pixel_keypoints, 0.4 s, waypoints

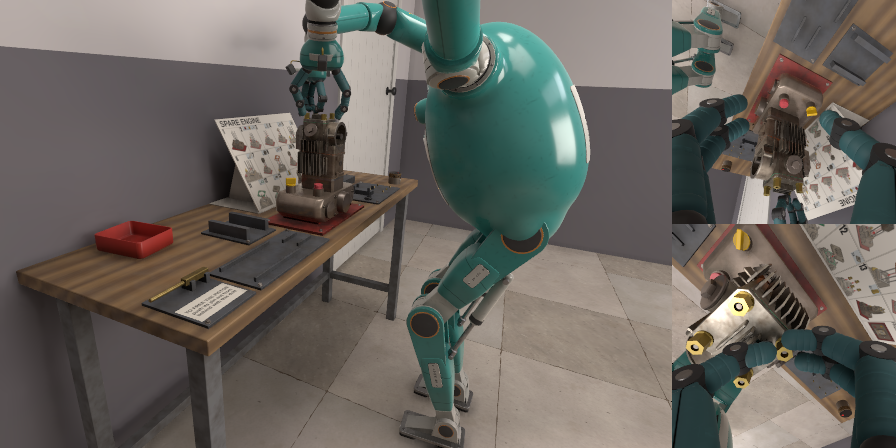R -64 -320 1169, -4 94 33, -47 -31 83, 9, tips 0 -15 130, 12 6 128, -12 16 131. L -34 -253 897, -4 82 57, -100 -4 -2, 63, tips 0 41 145, 12 -39 147, -12 -39 147. Base. Camera 1063, 4 -94 -33

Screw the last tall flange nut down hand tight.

R480268498485334507472333489t500499500i500506502m500499500 L485243500464328500504330500t500500500i500499500m500500500 B500500500
